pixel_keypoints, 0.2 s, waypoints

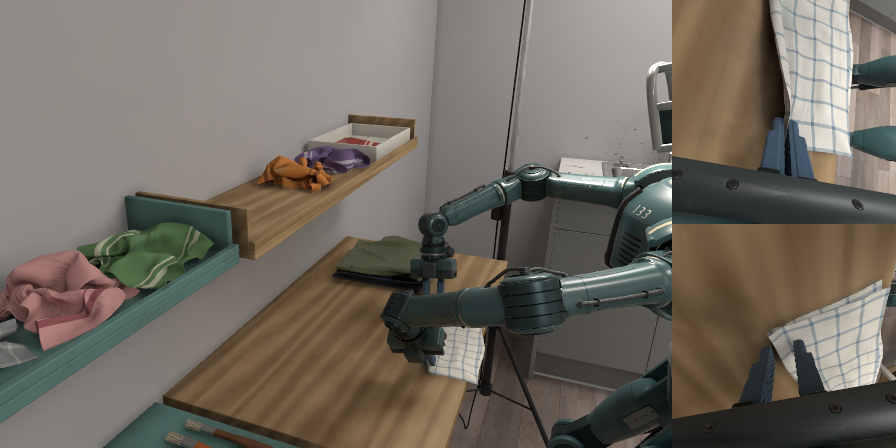R 253 210 1442, 2 100 4, 90 0 -43, 22. L 203 295 1217, 38 61 70, 89 -5 -45, 3. Base. Camera 1509, 1 -94 -33

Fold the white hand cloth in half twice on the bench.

R603539486589606491609610490 L576662500595701501588700498
